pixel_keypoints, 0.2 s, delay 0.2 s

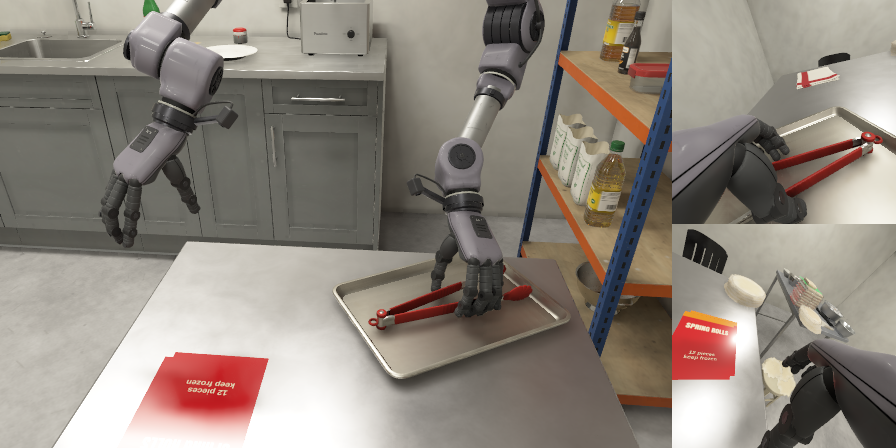R -258 -4 776, 1 86 50, -66 38 -64, 96, tips 15 -12 123, 26 105 124, 5 106 125, -16 106 122, -40 102 103. L 184 117 846, -26 92 29, -42 -38 82, 59, tips 15 -8 124, 24 -83 125, 5 -83 125, -14 -86 121, -38 -93 108. Base. Camera 554, -1 -86 -50

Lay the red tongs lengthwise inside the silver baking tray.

R309380500 L644467476604557476633590479t500498500i500500500m500501500r500503501l500503501 B500500500
